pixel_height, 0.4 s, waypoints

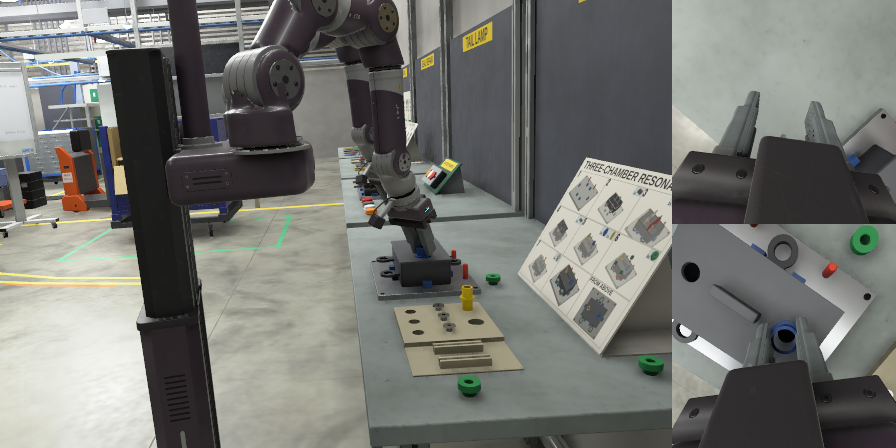R 175 318 1180, 31 91 29, 69 0 -72, 26. L 152 276 1523, 34 91 25, 59 0 -81, 50. Base. Camera 410, -1 21 98, 100 7 0

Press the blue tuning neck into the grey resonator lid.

R422245095500500501474 L396202133500500500500 B500500500
